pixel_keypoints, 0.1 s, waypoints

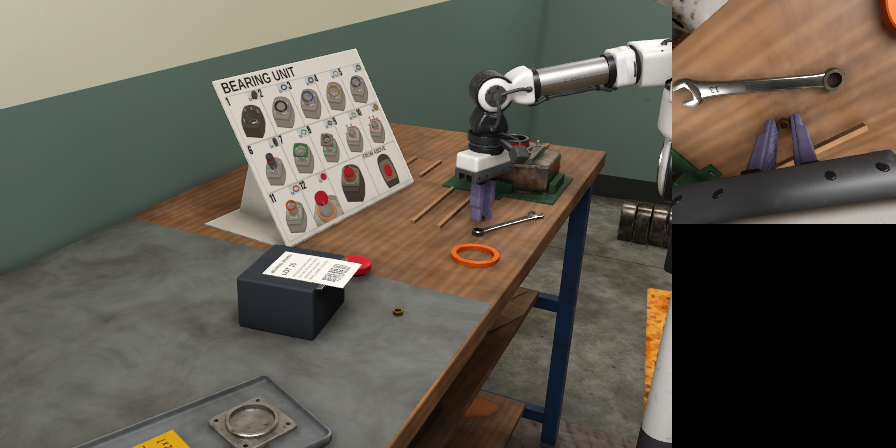R 266 -21 1365, 0 93 37, -74 25 -63, 17. Base. Camera 1360, 0 -93 -38

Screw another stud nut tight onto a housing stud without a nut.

R648388502648479499638485502 B500500500
